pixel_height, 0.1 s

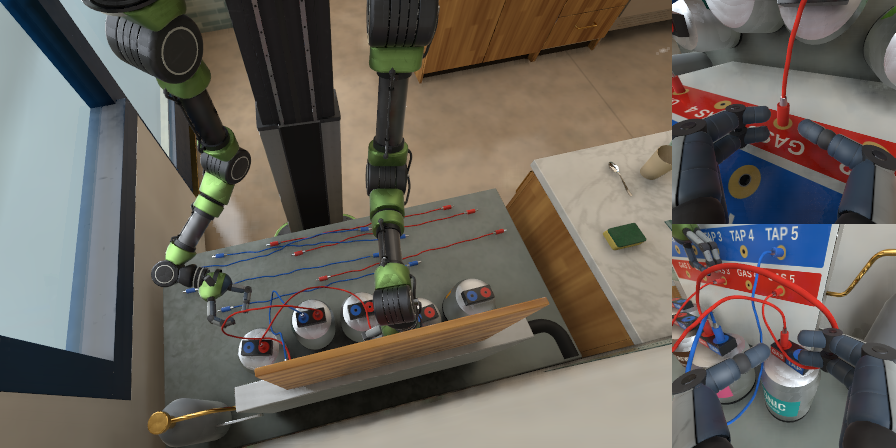R -288 994 232, 66 16 -73, -73 -12 -68, 27, tips 0 -23 130, 12 21 130, -12 21 131. L 83 971 155, -34 91 -23, 91 38 14, 27, tips 0 23 129, 12 -21 130, -12 -21 130. Base. Camera 1250, -3 89 46, 100 3 0

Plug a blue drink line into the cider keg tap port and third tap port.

R238316254500500503501t500500500i500500500m500500500 L380340282500497501501t500500500i500500500m500499500
